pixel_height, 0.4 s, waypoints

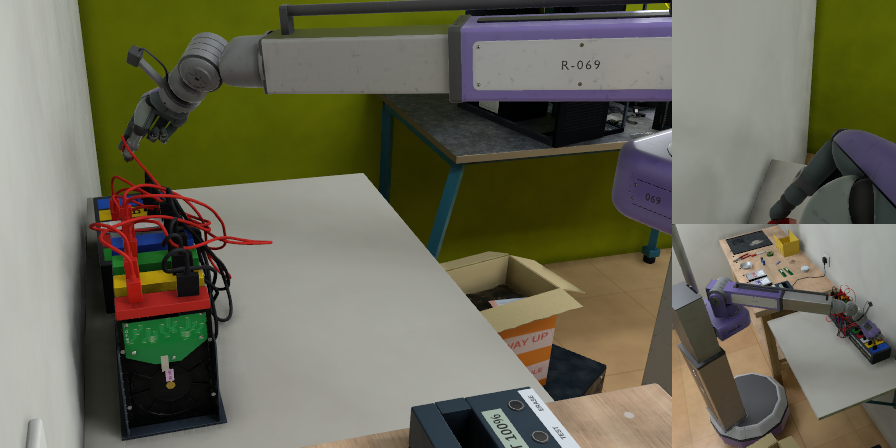R -332 431 1178, -58 80 -17, -20 6 98, 0, tips 6 40 123, 17 55 121, 5 34 71, -8 29 63, -18 31 57. Base. Camera 604, 1 43 90, 100 -2 0

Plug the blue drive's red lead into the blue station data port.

R180132190524512506501t508519494i501489496m502499499r499501500l501500502 B500500500
